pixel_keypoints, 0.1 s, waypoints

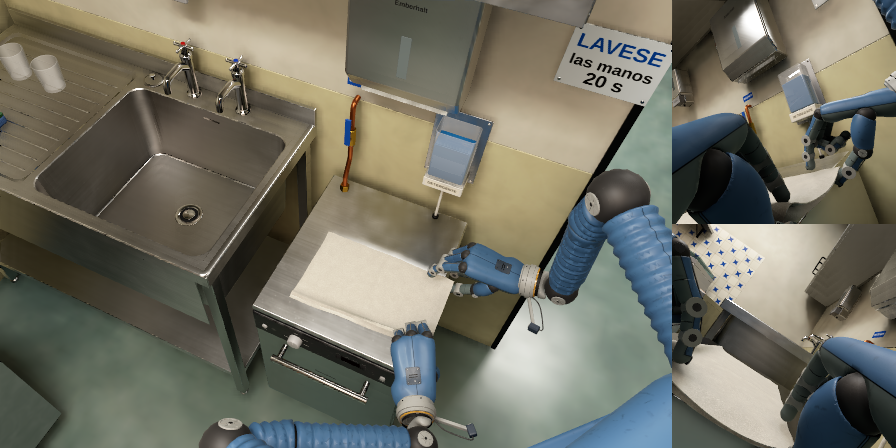R 304 160 1548, -59 25 77, -69 -65 -32, 24, tips 26 41 198, 27 112 200, 11 69 119, -18 65 106. L 226 304 1434, 16 -13 98, 16 98 10, 13, tips 27 -46 197, 29 -101 199, 11 -70 116, -18 -65 104. Camera 1335, 2 -60 -80

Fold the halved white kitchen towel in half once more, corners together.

R641571496611588496603577498t500505500i501492500m500500501r500500500 L585696496586676495584665496t501484497i502513497m500501492r500499492
